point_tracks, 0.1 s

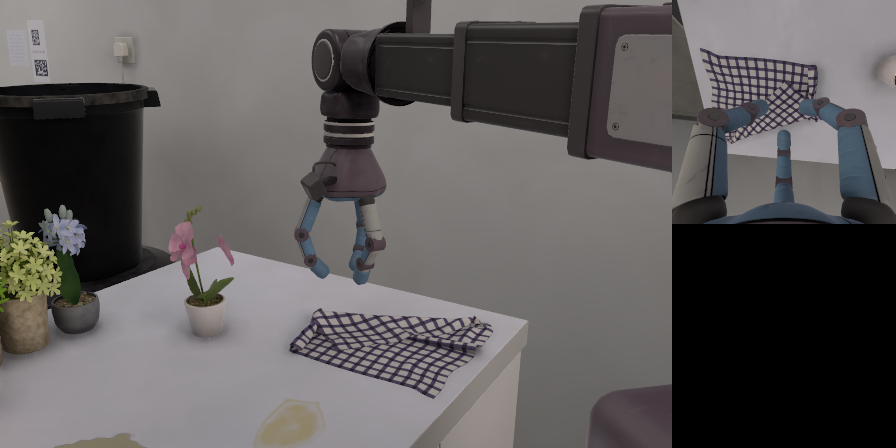R 12 52 816, -2 97 24, -56 -21 80, 41, tips 0 -29 146, 25 14 146, -25 14 146. Camera 1367, 0 -96 -28
0: (347.2, 169.0, 0.787)
1: (359.8, 272.1, 0.791)
2: (331.3, 259.2, 0.840)
3: (0.000, -0.029, 0.146)
4: (0.025, 0.014, 0.146)
5: (-0.025, 0.014, 0.146)

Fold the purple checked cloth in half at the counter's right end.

0: (347.0, 181.4, 0.791)
1: (359.7, 283.9, 0.795)
2: (331.2, 270.4, 0.845)
5: (-0.025, 0.015, 0.146)
